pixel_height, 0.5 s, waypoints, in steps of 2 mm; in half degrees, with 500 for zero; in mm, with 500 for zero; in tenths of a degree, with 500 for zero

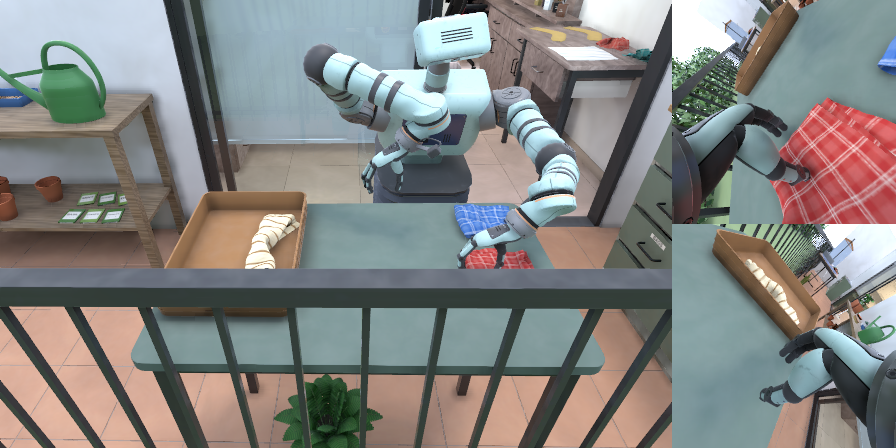R 103 535 874, 2 100 0, -100 2 0, 51, tips 12 7 105, 18 71 105, 3 70 105. L 295 622 682, -6 99 -11, 100 6 -1, 59, tips 13 -3 104, 18 -75 105, 3 -75 105. Base. Camera 1468, -1 59 81, 100 2 0

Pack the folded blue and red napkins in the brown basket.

R383187467500499499499t500500500i500501500m500501500 L478270417500500500501t500501500i500500500m500500500 B500500500
